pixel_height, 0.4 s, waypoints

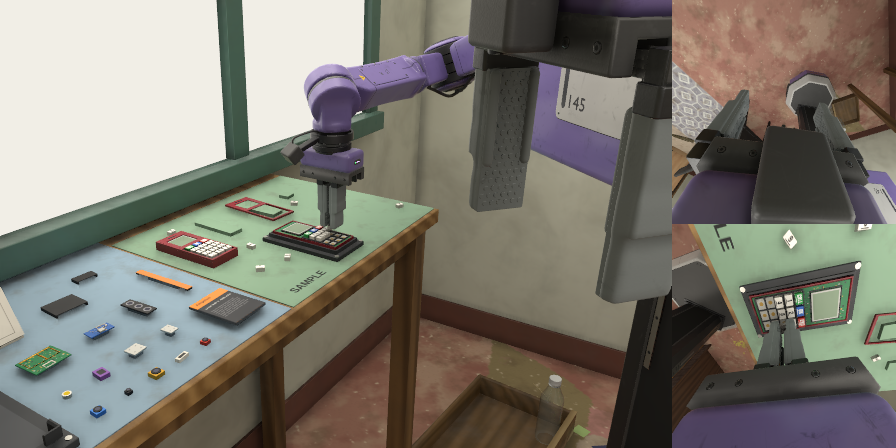R -5 387 983, 0 100 0, -84 0 54, 9. L 103 107 270, 0 100 0, -29 0 96, 94. Base. Camera 432, 0 37 93, 100 -1 0

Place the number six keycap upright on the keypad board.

R330222038500500500499 B500500500
